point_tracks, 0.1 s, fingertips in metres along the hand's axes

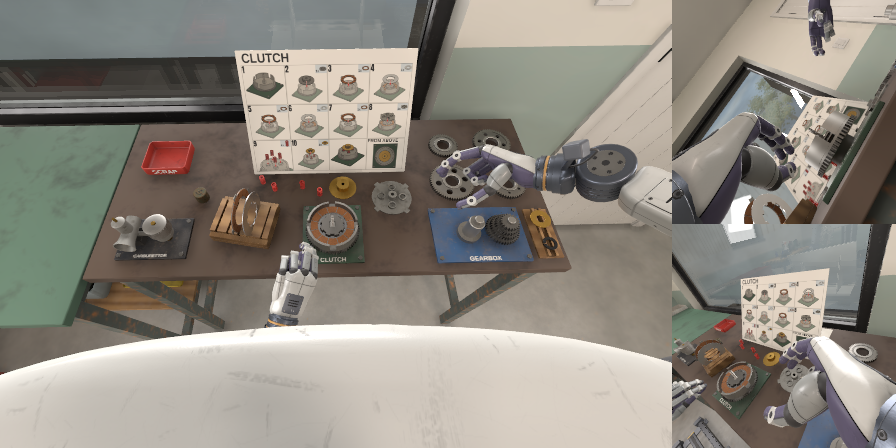R 230 -73 596, -74 49 46, -28 -85 45, 65, tips 15 7 125, 24 87 126, 6 87 126, -10 40 66, -21 39 60. L -70 64 667, -4 -71 70, -45 64 62, 9, tips 15 -35 124, 24 -59 126, 6 -59 125, -10 -40 66, -21 -39 59. Base. Head -1 62. Camera 691, 0 -47 -88
0: (515.1, 148.4, 0.540)
1: (463.0, 203.3, 0.577)
2: (443.2, 168.7, 0.615)
3 thumb: (0.015, 0.007, 0.125)
4 index: (0.024, 0.087, 0.126)
5 middle: (0.006, 0.087, 0.126)
6 ring: (-0.010, 0.040, 0.066)
7 little: (-0.021, 0.039, 0.060)
10: (300.8, 301.0, 0.583)
11: (300.4, 256.0, 0.676)
12: (305.5, 248.2, 0.658)
13 thumb: (0.015, -0.035, 0.124)
14 index: (0.024, -0.059, 0.126)
15 middle: (0.006, -0.059, 0.125)
16 ring: (-0.010, -0.040, 0.066)
17 little: (-0.021, -0.039, 0.059)
base: (0.000, 0.000, 0.000)
head: (-0.024, 1.078)

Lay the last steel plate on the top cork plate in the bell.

0: (515.1, 148.4, 0.540)
1: (463.1, 203.4, 0.576)
2: (443.2, 168.5, 0.615)
5 middle: (0.006, 0.088, 0.126)
10: (289.4, 300.9, 0.589)
11: (288.5, 255.0, 0.679)
12: (295.5, 248.1, 0.662)
13 thumb: (0.015, -0.034, 0.124)
14 index: (0.024, -0.059, 0.125)
